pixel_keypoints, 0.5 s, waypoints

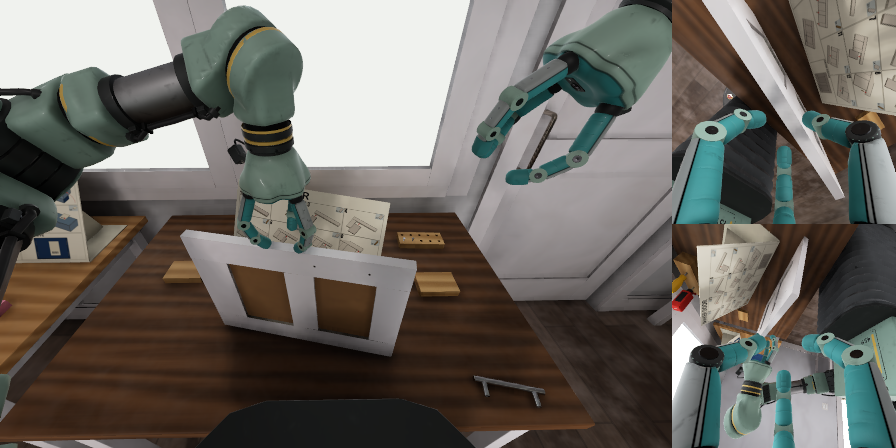R 193 -83 303, -57 65 50, -16 51 -84, 46, tips 0 -31 147, 27 15 147, -27 15 147. L -82 19 411, 0 78 62, 19 -61 77, 46, tips 0 31 146, 27 -15 147, -27 -15 147. Base. Head -1 38. Camera 601, 0 -79 -62

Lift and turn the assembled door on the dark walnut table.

R770250500649384506671410493t500499499i500500500m500500500 L443465601457532575446569593t500500500i500500500m500500500 B500500500
